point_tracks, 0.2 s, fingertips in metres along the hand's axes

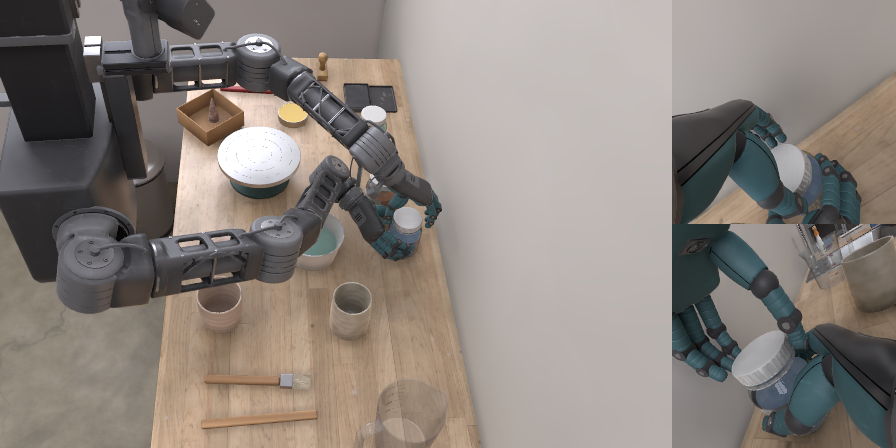R 161 24 1565, 86 32 39, 0 77 -63, 65, tips 15 9 124, 22 87 125, 5 89 125, -12 91 122. L 162 -8 1514, -8 63 77, -100 -5 -6, 73, tips 15 -2 124, 21 -90 126, 4 -91 125, -13 -91 121. Base. Camera 1249, 7 -64 -77
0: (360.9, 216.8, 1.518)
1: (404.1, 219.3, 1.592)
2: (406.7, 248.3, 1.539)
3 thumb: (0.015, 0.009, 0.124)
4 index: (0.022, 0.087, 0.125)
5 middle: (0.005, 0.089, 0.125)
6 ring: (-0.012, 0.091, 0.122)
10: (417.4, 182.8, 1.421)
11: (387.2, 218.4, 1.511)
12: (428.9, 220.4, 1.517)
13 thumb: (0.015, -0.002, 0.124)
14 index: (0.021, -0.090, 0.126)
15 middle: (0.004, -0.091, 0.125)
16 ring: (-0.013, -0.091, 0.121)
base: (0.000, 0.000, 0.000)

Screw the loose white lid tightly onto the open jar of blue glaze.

0: (360.9, 217.9, 1.518)
1: (404.3, 222.7, 1.588)
2: (406.4, 246.7, 1.544)
3 thumb: (0.018, 0.055, 0.111)
4 index: (0.021, 0.060, 0.121)
5 middle: (0.004, 0.073, 0.123)
6 ring: (-0.013, 0.083, 0.122)
10: (418.4, 182.8, 1.421)
11: (390.0, 224.7, 1.499)
12: (427.3, 214.5, 1.527)
13 thumb: (0.015, -0.002, 0.125)
15 middle: (0.004, -0.092, 0.125)
